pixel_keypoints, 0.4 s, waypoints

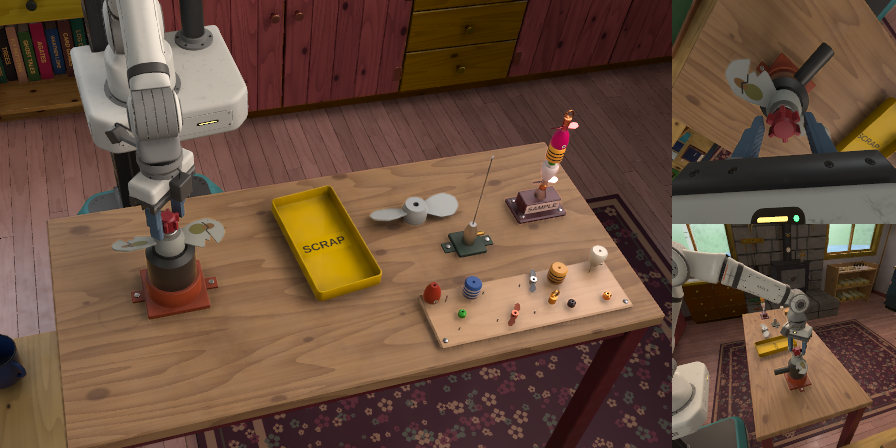R -277 -5 1330, -7 68 73, 45 -63 63, 49. Camera 1176, 7 -68 -73

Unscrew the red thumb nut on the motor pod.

R325414500326501509337485490
